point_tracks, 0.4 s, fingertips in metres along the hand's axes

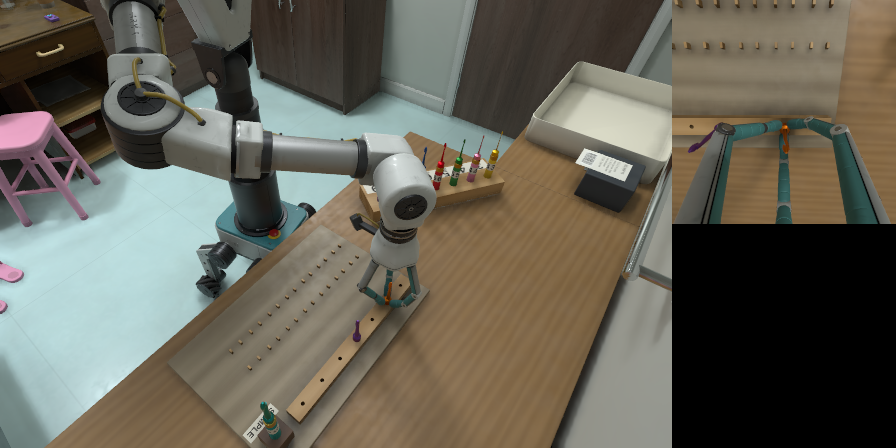R 101 147 796, 1 67 74, 93 -27 24, 10, tips 0 -10 199, 10 6 199, -11 6 199. Base. Camera 724, -1 -67 -74
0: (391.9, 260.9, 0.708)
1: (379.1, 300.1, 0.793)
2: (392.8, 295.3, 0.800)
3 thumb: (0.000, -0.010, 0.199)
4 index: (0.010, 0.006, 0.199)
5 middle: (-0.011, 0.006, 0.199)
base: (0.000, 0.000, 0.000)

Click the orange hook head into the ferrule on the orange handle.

0: (392.1, 259.1, 0.704)
1: (381.6, 297.9, 0.790)
2: (390.8, 294.7, 0.795)
3 thumb: (0.000, 0.002, 0.195)
4 index: (-0.006, -0.004, 0.191)
5 middle: (0.005, -0.003, 0.192)
